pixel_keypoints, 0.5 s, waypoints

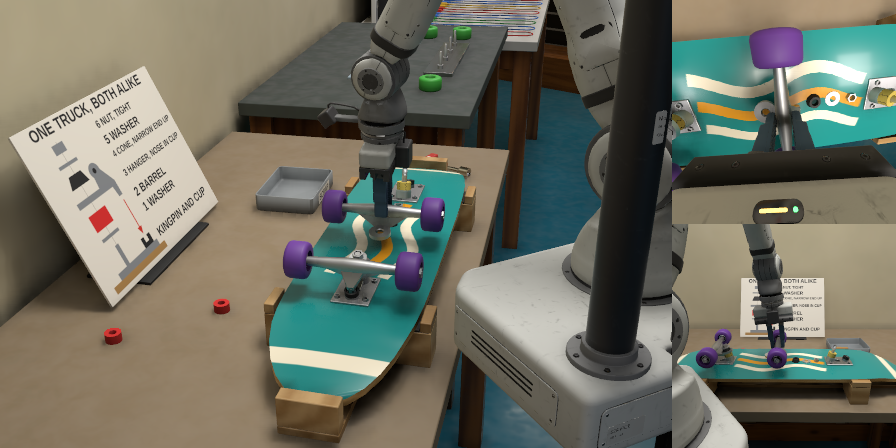R 75 -30 1318, 5 85 52, 27 -51 82, 20. Base. Camera 1489, -3 -90 -43

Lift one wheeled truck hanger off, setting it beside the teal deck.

R544386506544491512547481500
